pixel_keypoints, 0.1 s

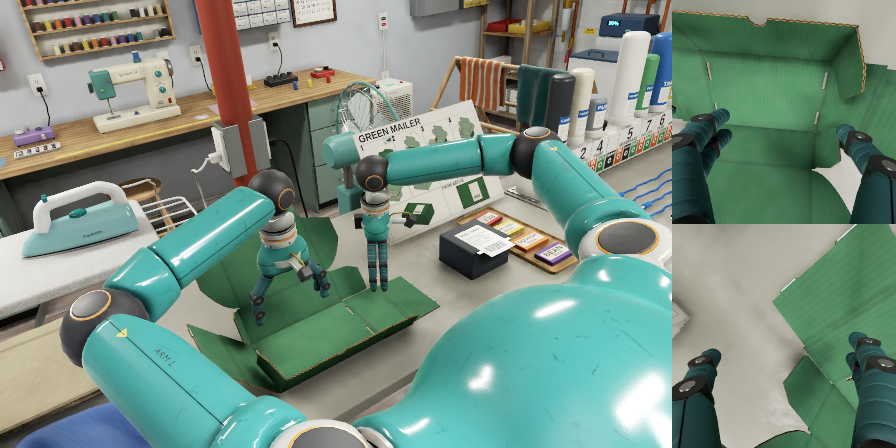R 97 84 1074, 10 78 62, -7 63 -78, 126, tips 0 -75 145, 12 74 147, -12 74 147. L -82 142 866, 8 81 58, -83 37 -41, 110, tips 0 64 146, 12 -63 147, -12 -63 147. Base. Camera 674, -9 -86 -49

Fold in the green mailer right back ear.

R543488524538520520546582526t500500500i500500500m500500501 L451554525427652523490605523t500500500i500500500m500500500
